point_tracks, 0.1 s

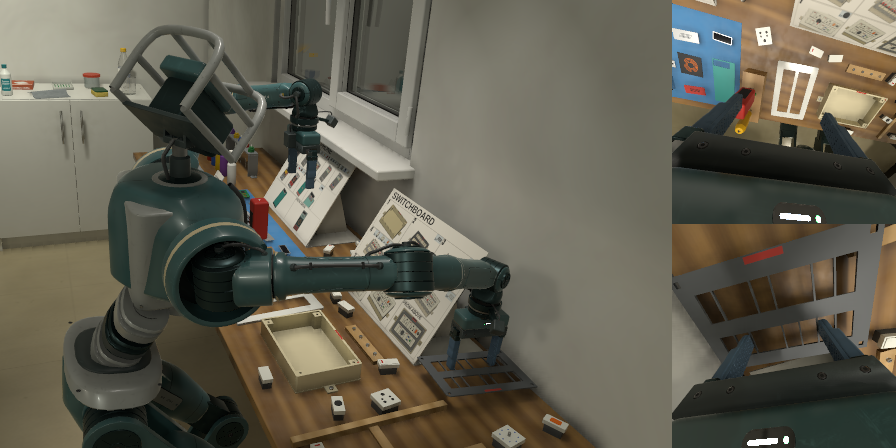R 295 298 1352, -12 93 35, -94 1 -35, 91. L -88 -120 1553, -8 92 39, 41 38 -83, 110. Base. Camera 814, 9 -92 -38
0: (481.6, 311.3, 1.310)
1: (492.2, 357.6, 1.372)
2: (448.2, 362.1, 1.333)
10: (302.7, 127.9, 1.507)
11: (309.6, 183.5, 1.499)
12: (290.7, 166.9, 1.607)
base: (0.000, 0.000, 0.000)

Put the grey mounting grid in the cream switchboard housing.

0: (474.2, 303.1, 1.291)
1: (483.2, 350.7, 1.350)
2: (442.5, 354.6, 1.315)
10: (302.6, 127.8, 1.506)
11: (309.6, 183.4, 1.499)
12: (290.6, 166.8, 1.606)
